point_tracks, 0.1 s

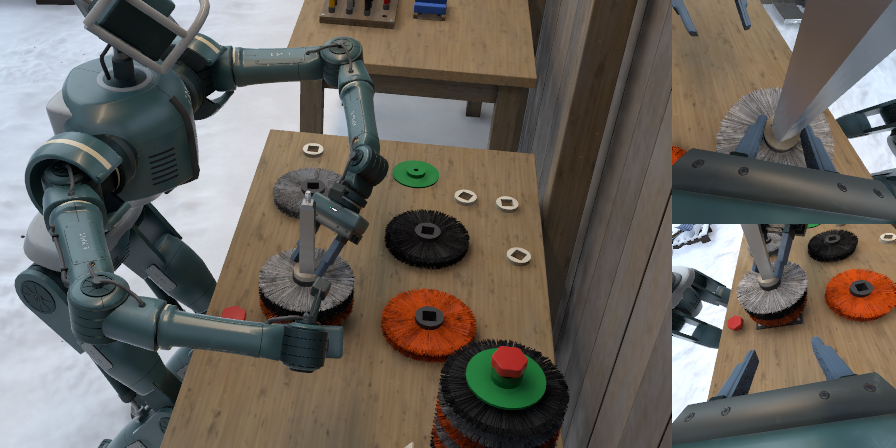R -45 184 1447, 0 6 100, 100 4 0, 74. L -50 72 1616, -52 85 -5, -76 -43 48, 48. Base. Camera 1932, 3 -79 -62
0: (305.1, 340.7, 1.327)
1: (278.6, 334.3, 1.447)
2: (336.0, 336.7, 1.447)
10: (341.8, 206.2, 1.622)
11: (294.3, 253.8, 1.633)
12: (321.9, 270.6, 1.600)
base: (0.000, 0.000, 0.000)

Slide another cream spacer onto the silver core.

0: (305.2, 340.7, 1.327)
1: (278.6, 334.3, 1.447)
2: (336.0, 336.7, 1.447)
10: (341.8, 205.8, 1.622)
11: (289.1, 250.2, 1.638)
12: (327.3, 273.5, 1.593)
